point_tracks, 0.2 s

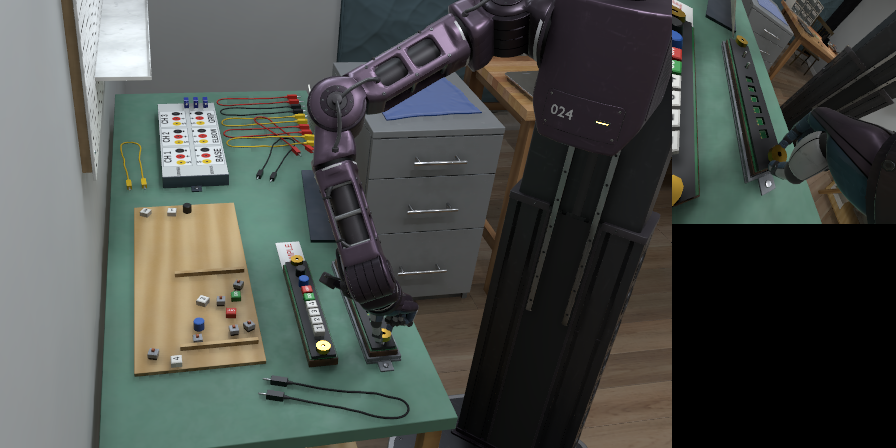R 82 184 1284, -7 84 54, 58 -41 71, 11, tips 13 23 104, 13 54 105, 5 38 53, -9 35 47, -18 35 43. Base. Camera 896, 7 -84 -54
0: (391.5, 274.4, 1.219)
1: (378.6, 335.7, 1.273)
2: (388.2, 326.6, 1.295)
3: (0.013, 0.023, 0.104)
4: (0.013, 0.054, 0.105)
5: (0.005, 0.038, 0.053)
6: (-0.009, 0.035, 0.047)
7: (-0.018, 0.035, 0.043)
base: (0.000, 0.000, 0.000)

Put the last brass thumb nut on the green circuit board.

0: (391.6, 275.1, 1.218)
1: (380.4, 334.8, 1.276)
2: (386.7, 328.9, 1.290)
3: (0.014, 0.037, 0.100)
4: (0.015, 0.039, 0.100)
